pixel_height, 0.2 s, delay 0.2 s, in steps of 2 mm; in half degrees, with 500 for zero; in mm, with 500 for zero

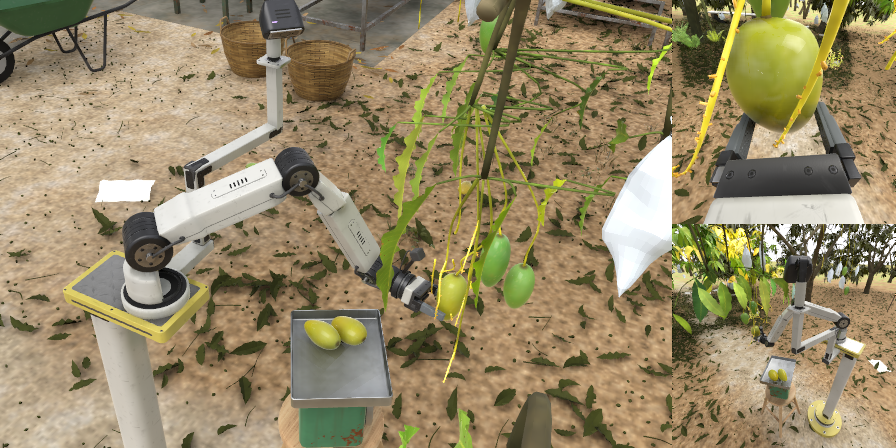R 275 978 1054, 83 9 -55, -53 -19 -83, 68. Camera 1618, 2 59 81, 100 -3 0

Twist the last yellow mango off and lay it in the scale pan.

R446304323500500499500
